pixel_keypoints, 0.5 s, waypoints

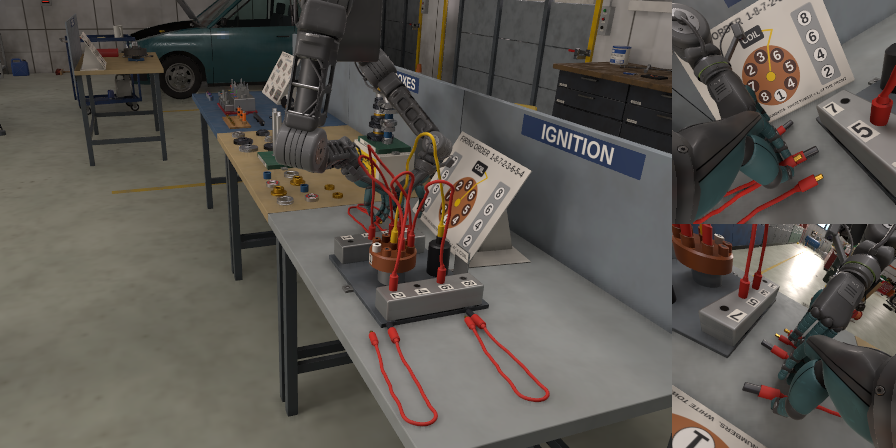R 229 -26 1730, 11 94 32, -95 19 -23, 29, tips 15 25 124, 21 69 125, 4 69 125, -12 69 122. L 122 -19 1683, 1 96 27, -96 9 -27, 10, tips 15 -36 124, 21 -61 125, 4 -61 125, -12 -57 122. Base. Camera 1500, 2 -92 -39

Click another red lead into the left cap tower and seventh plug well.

R573436506580491506567496500t500500500i500500500m500500500r500500500 L540429500537489501543488499t502480492i500513495m500507497r500500500 B500500500
